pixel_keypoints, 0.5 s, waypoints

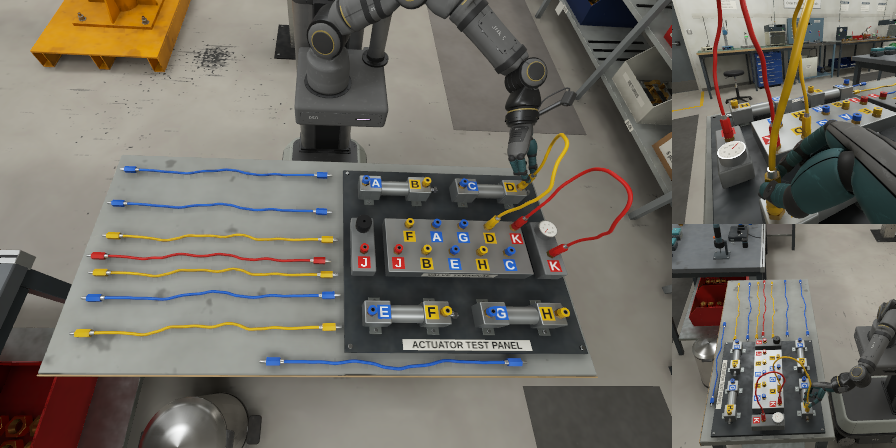R 439 -109 711, 48 78 39, -70 62 -37, 1, tips 17 30 104, 15 50 105, 6 37 53. Base. Camera 1482, 5 -44 -89

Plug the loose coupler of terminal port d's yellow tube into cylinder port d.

R690350460694418494688428491t499497500i499504501m500500500 B500500500
